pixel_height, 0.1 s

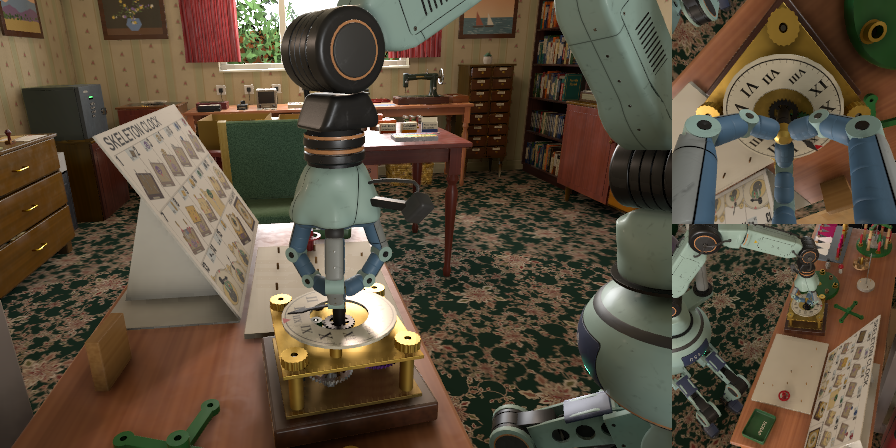R -3 246 460, 0 100 0, -89 0 -46, 10, tips 0 -13 132, 11 7 132, -11 7 132. Base. Camera 360, -1 33 94, 100 2 0

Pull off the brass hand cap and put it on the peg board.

R337293118500500500490t500518486i478487479m522487478
